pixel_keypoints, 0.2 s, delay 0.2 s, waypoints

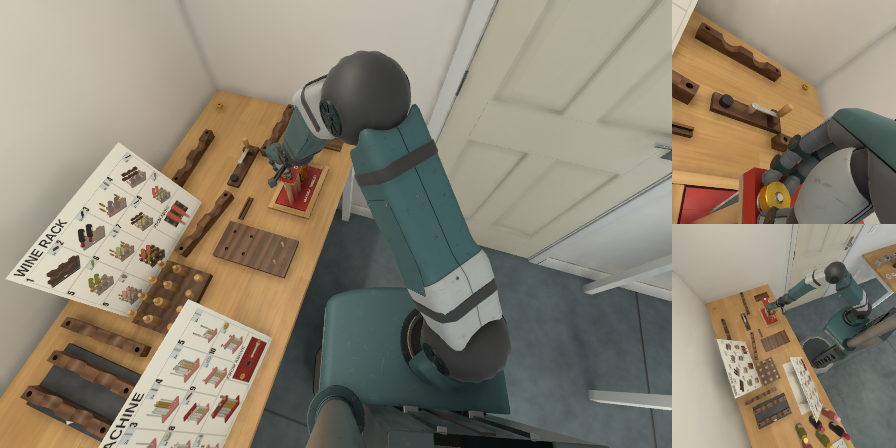R -157 -156 894, 5 39 92, -63 -70 34, 17, tips 12 28 124, 25 58 125, 6 62 125. Base. Head 4 64. Camera 929, 0 -44 -90

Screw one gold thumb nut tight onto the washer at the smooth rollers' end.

R445379509449426504446418500t509531488i496484493m500485494 B500500500 E500500
